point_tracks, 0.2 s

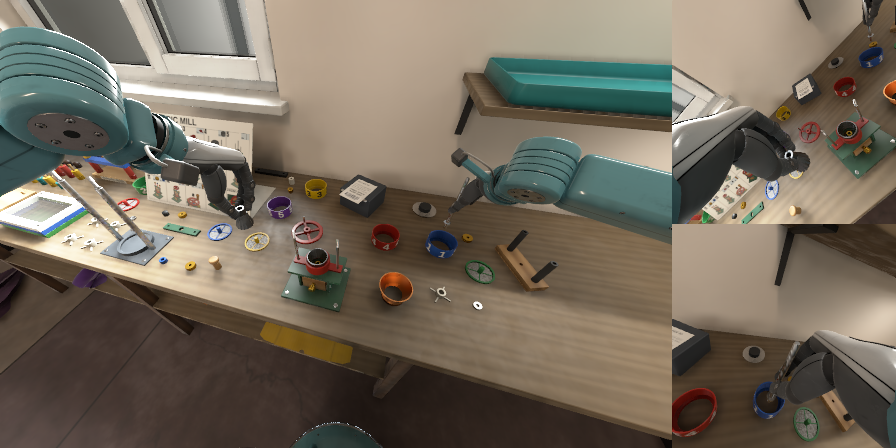R 275 -41 513, -26 47 84, 70 -51 50, 0, tips 15 36 124, 16 54 126, 7 44 66. L -168 -28 384, -1 71 71, -32 67 -67, 8, tips 15 -35 124, 24 -59 125, 7 -58 125. Base. Head 0 45. Camera 524, 0 -71 -71
0: (501.8, 170.2, 0.412)
1: (453.1, 207.1, 0.508)
2: (456.9, 203.1, 0.518)
3: (0.015, 0.036, 0.124)
4: (0.016, 0.054, 0.126)
5: (0.007, 0.044, 0.066)
10: (209.9, 138.1, 0.299)
11: (232.0, 211.7, 0.374)
12: (242.1, 201.5, 0.393)
13: (0.015, -0.035, 0.124)
14: (0.024, -0.059, 0.125)
15: (0.007, -0.058, 0.125)
base: (0.000, 0.000, 0.000)
head: (0.001, 0.785)

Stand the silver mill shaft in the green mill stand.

0: (477.0, 161.8, 0.404)
1: (431.7, 202.5, 0.496)
2: (434.9, 197.9, 0.507)
3: (0.015, 0.042, 0.123)
4: (0.017, 0.048, 0.124)
10: (209.6, 137.7, 0.299)
11: (233.3, 209.9, 0.376)
12: (240.5, 202.7, 0.390)
13: (0.016, -0.043, 0.122)
14: (0.023, -0.054, 0.124)
15: (0.006, -0.055, 0.124)
